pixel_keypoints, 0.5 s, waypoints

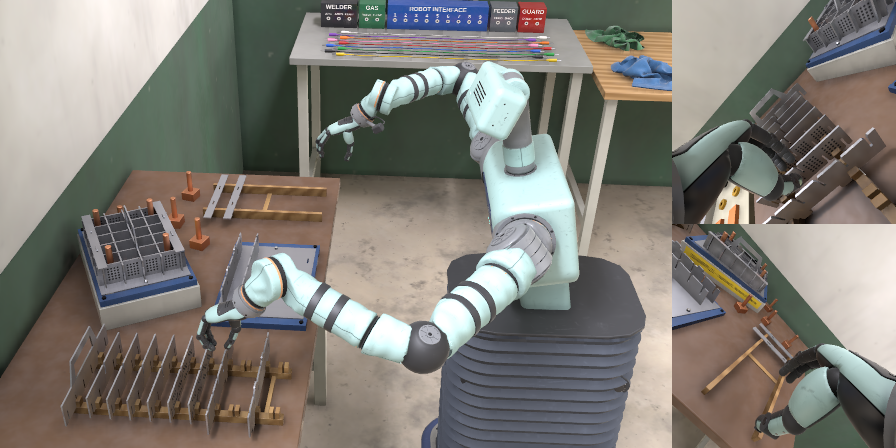R -4 -180 2091, -14 84 52, -99 -16 -1, 52, tips 13 7 105, 18 72 105, 3 72 105. L -220 228 1523, -9 85 53, 100 9 2, 14, tips 13 -26 104, 18 -52 105, 3 -53 105. Base. Camera 1105, 0 -85 -52

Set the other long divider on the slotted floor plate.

R504334500510399500485393500t500500500i500500500m500500500 L384619497394695497373691497t500499500i500500500m500500500 B500500500
